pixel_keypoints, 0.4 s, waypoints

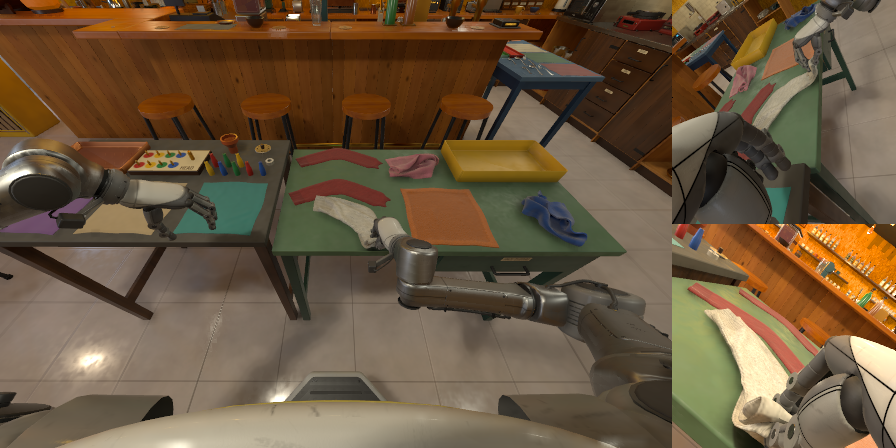R 126 51 695, -5 36 93, -14 -93 35, 2, tips 17 39 136, 26 57 136, 7 58 137, -11 51 131. L -342 13 530, 0 64 77, -87 38 -32, 69, tips 12 -8 134, 25 -94 135, 7 -93 135, -11 -94 131. Base. Head 0 50. Camera 1415, 0 -64 -77

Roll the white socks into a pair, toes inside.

R544480537539520509538515508t503524491i497488495m499492496r500499500 L325450500333519498377495502t500500500i500500500m500500500r500500500 B500500500
